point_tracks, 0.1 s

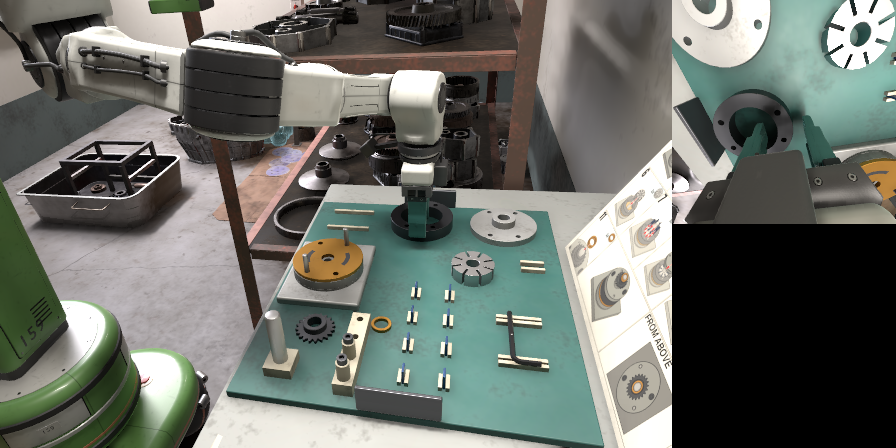R 147 -5 872, 8 85 52, -23 52 -82, 52. Base. Camera 507, -8 -85 -52
0: (418.4, 157.6, 0.810)
1: (420.0, 209.9, 0.902)
2: (416.2, 230.9, 0.843)
base: (0.000, 0.000, 0.000)

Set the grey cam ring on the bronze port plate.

0: (418.6, 163.6, 0.816)
1: (419.8, 217.3, 0.901)
2: (416.8, 233.8, 0.855)
